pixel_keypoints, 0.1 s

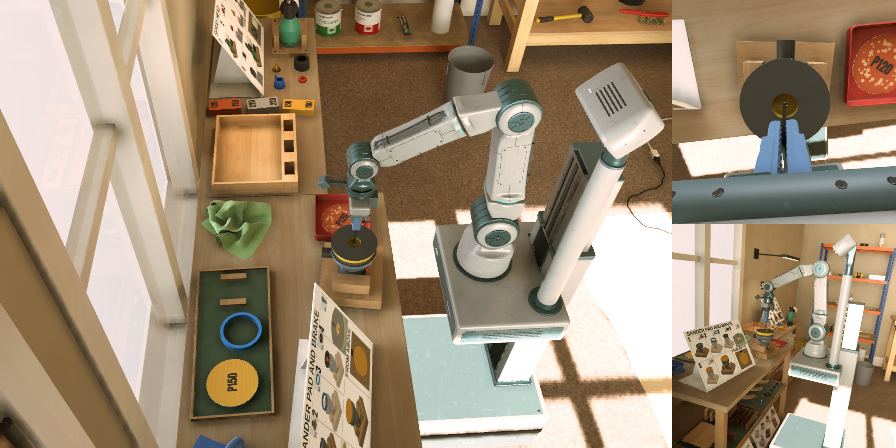R 52 -1 1680, -4 64 76, -3 -76 64, 4. Base. Camera 1530, 2 -64 -77

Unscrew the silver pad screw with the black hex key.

R523451500519503502519495499 B500500500
